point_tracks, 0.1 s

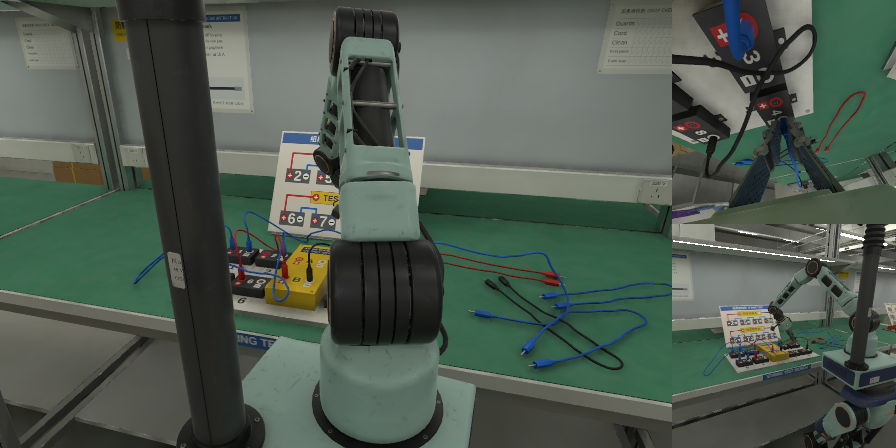R 153 77 992, 57 81 16, 27 -37 89, 12. Base. Camera 1357, -1 -93 -37
0: (373.1, 214.2, 0.973)
1: (401.4, 259.9, 0.978)
2: (403.2, 253.8, 1.006)
base: (0.000, 0.000, 0.000)

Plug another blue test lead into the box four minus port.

0: (373.4, 219.3, 0.978)
1: (401.5, 263.9, 0.988)
2: (402.6, 260.0, 1.006)
